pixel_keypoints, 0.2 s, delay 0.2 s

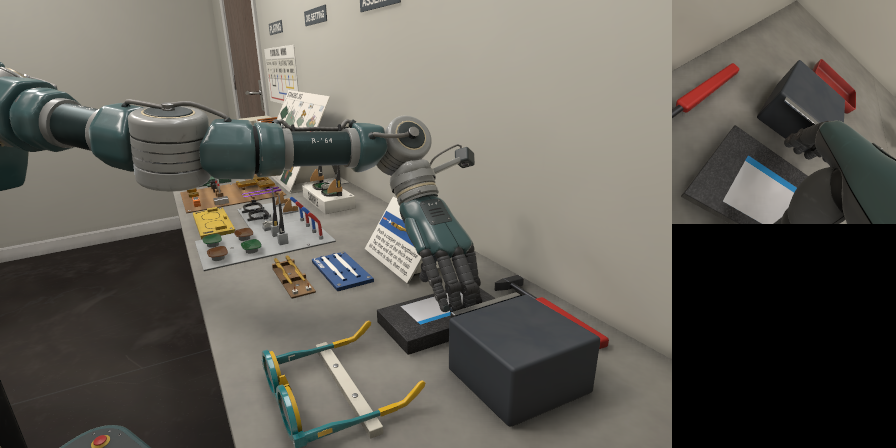R 160 97 660, 6 93 36, 37 31 -88, 96, tips 15 -12 123, 21 106 124, 4 106 125, -13 107 122, -28 104 102. Base. Camera 382, -7 -93 -35

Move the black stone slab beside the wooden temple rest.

R611488504588580503634634503 B500500500
